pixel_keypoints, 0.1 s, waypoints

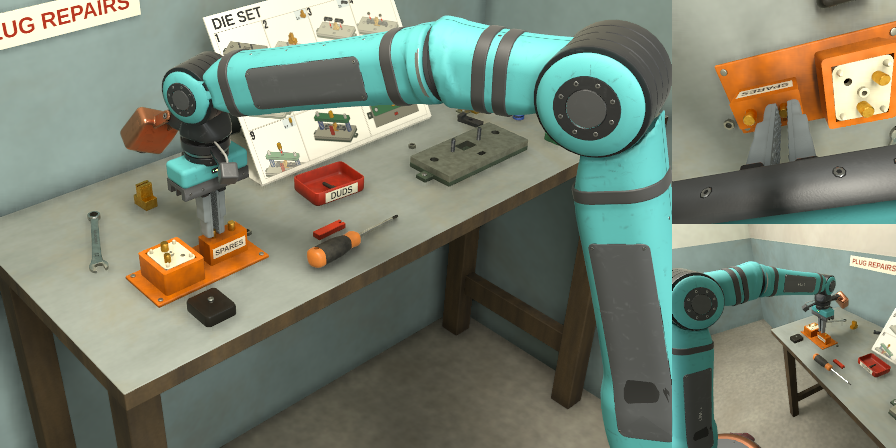R -185 3 1363, 0 84 54, -76 35 -55, 9. Base. Camera 801, 0 -84 -54

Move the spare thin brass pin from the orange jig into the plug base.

R371395501382498498371505502 B500500500
